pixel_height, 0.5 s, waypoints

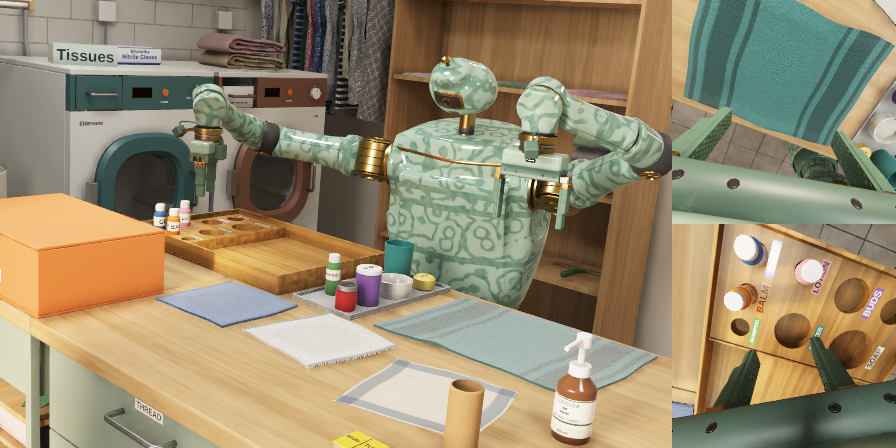R -288 406 2039, 0 100 0, 21 1 98, 56. L 378 310 1528, 0 100 -1, -84 1 54, 110. Base. Camera 545, 2 22 97, 100 -8 0

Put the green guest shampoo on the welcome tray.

R253201145500463499500 L527216234 B500500500
